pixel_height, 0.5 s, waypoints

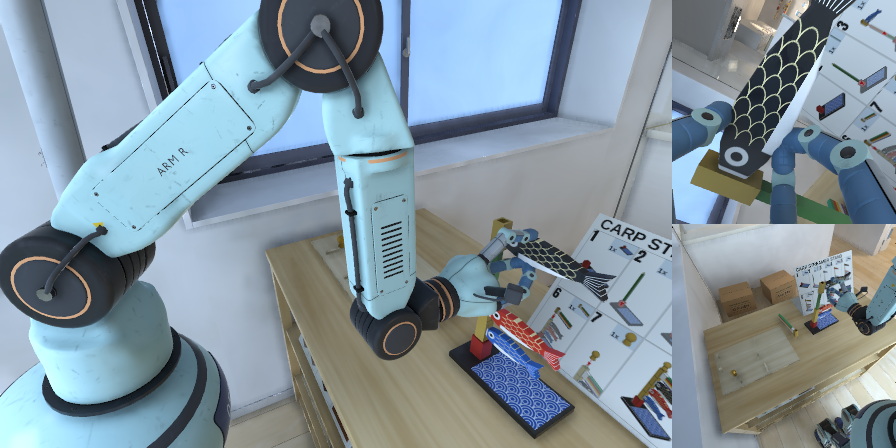R 269 334 460, 91 -2 42, 1 100 2, 24, tips 0 -49 146, 5 3 146, -5 2 146. Base. Camera 606, -3 47 88, 100 7 0

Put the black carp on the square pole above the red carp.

R516283230500501501512t500530493i470483473m531483472 B500500500
